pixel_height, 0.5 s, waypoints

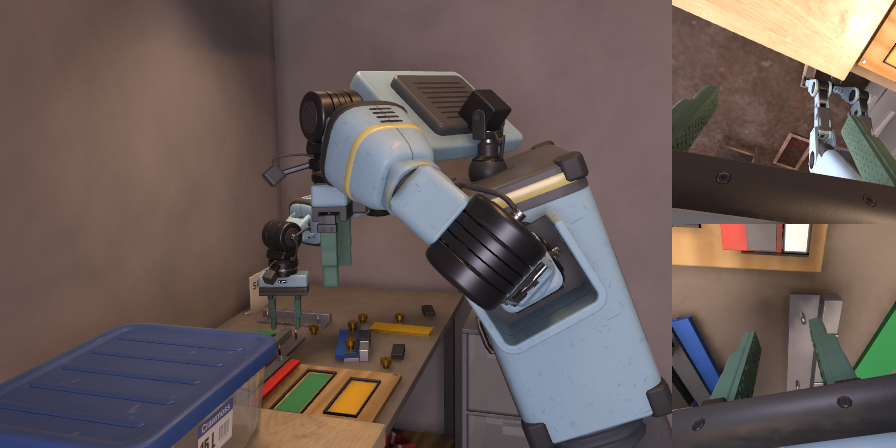R -134 500 1521, -1 100 0, -100 0 6, 44. L -5 225 926, 0 100 -1, 16 1 99, 110. Base. Camera 589, -1 17 98, 100 3 0

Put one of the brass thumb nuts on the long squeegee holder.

R312305083500472500500 L337266365
